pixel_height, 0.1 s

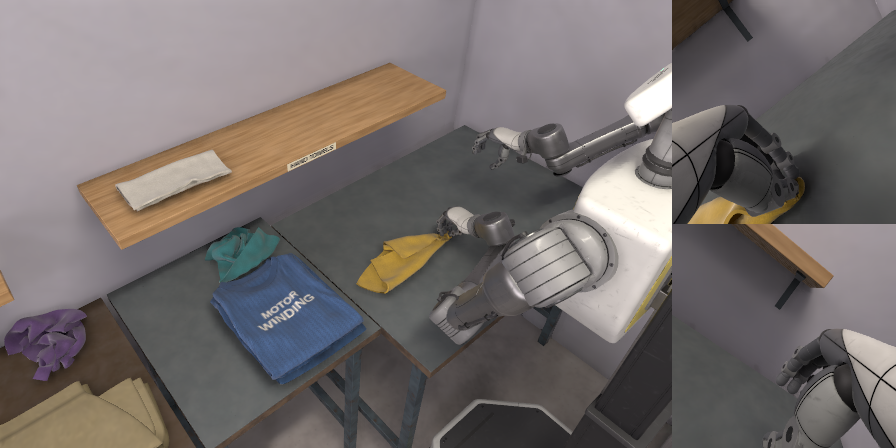R 463 934 1330, -24 93 29, -58 -38 72, 51, tips 13 17 134, 25 85 135, 7 85 135, -11 85 132. L 357 1114 1188, -18 94 28, 51 33 -79, 0, tips 18 -45 133, 25 -60 136, 6 -60 136, -12 -56 131. Base. Camera 1139, 0 67 74, 100 0 0

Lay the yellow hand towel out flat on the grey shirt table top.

R484157205t500500500i500500500m500500500r500500500 L449230024494500496508t499506502i499498500m500498500r500493500 B500500500
